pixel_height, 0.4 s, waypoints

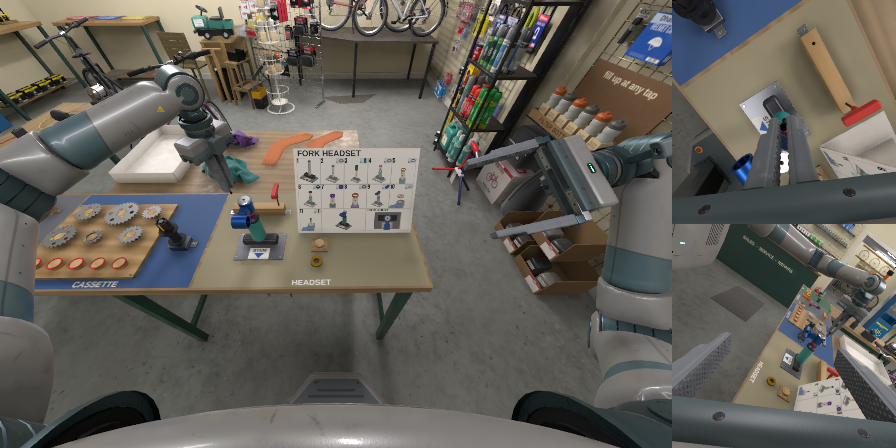R 273 282 299, -96 27 -9, -19 -40 89, 128. L -318 431 507, -1 100 2, 39 -1 92, 8. Base. Head 0 50. Camera 672, 0 77 64, 100 0 0

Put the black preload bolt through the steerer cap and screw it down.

R485196390500500500500 L238188257498476500492 B500500500
